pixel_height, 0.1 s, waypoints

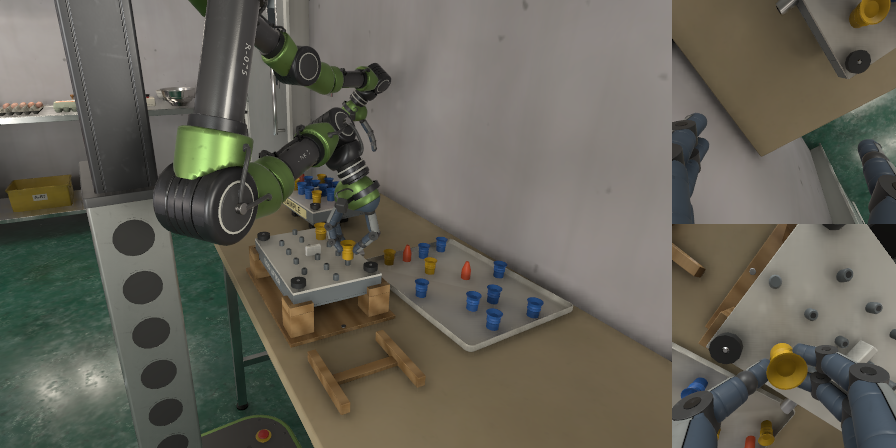R 30 395 831, -12 99 3, -93 -12 34, 12, tips 0 -16 143, 12 16 146, -12 11 145. L 61 341 1527, -1 100 0, -98 -1 18, 126, tips 0 75 145, 12 -74 147, -12 -74 147. Base. Camera 535, 0 38 92, 100 -1 0

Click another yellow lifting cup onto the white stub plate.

R348253122500500502488t500532481i500467482m500472484 L352145193500499500500 B500500500
